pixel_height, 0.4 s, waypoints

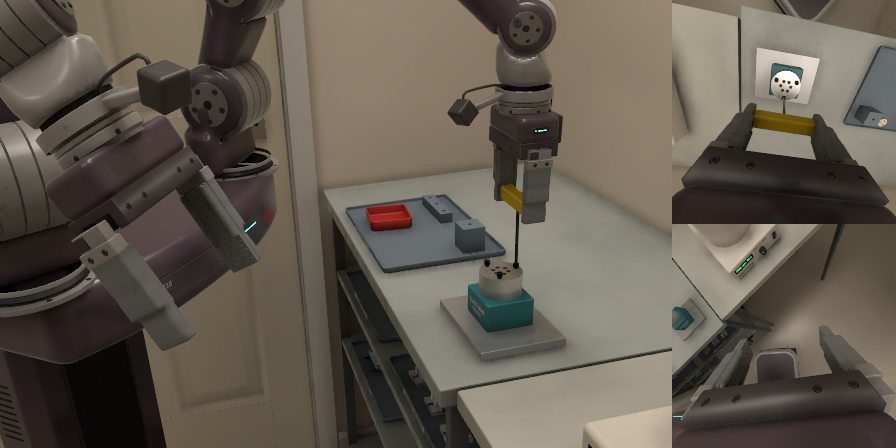R -109 223 433, 48 87 -10, -34 8 -94, 94. L 218 318 811, -1 100 1, -18 -1 98, 75. Base. Camera 503, -3 38 92, 100 7 0

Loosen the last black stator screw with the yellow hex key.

R207287280 L519201184500392500490 B500500500
